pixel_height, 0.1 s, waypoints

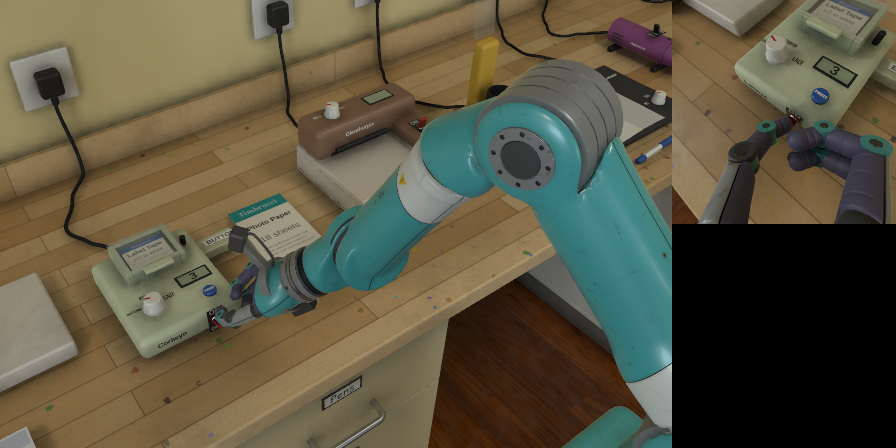R -137 650 568, -74 64 18, 23 0 97, 0, tips 0 0 123, 10 9 91, -10 9 91. Camera 702, 0 66 75, 100 0 0

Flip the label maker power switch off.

R225316041500500500500t500499499i500501500m500500500
